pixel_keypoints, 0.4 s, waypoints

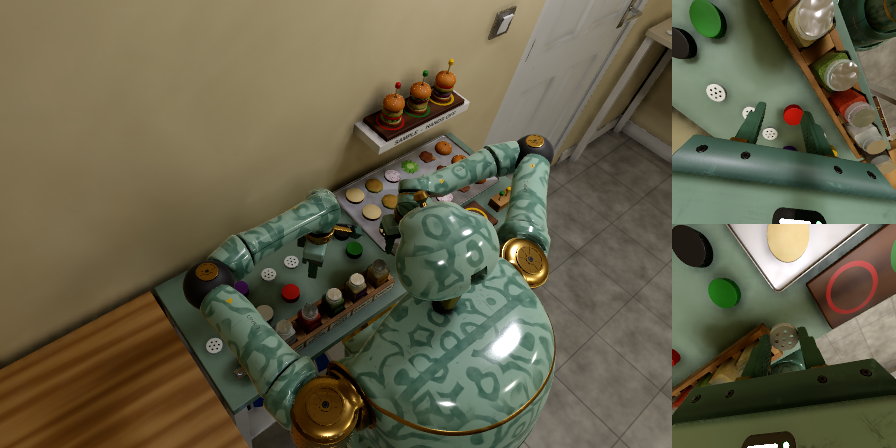R 160 61 1319, -10 62 78, 96 -15 24, 38. L -51 98 1234, -9 62 78, -19 76 -63, 50. Base. Camera 1144, 9 -62 -78

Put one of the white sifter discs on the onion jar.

R550490454534541455550529460 L439520545444576546432546538 B500500500
